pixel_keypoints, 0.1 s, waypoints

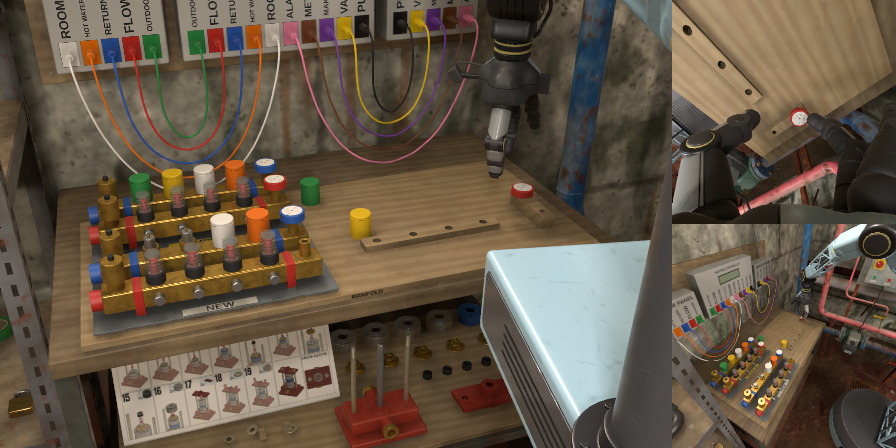R 292 -123 1264, 3 85 52, 41 -48 77, 65, tips 0 -45 176, 30 124 157, 0 43 178, -30 125 157. Camera 630, -2 -88 -48

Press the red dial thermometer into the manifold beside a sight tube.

R692316526675424527696396522t500499500i500500500m500500500r500500500
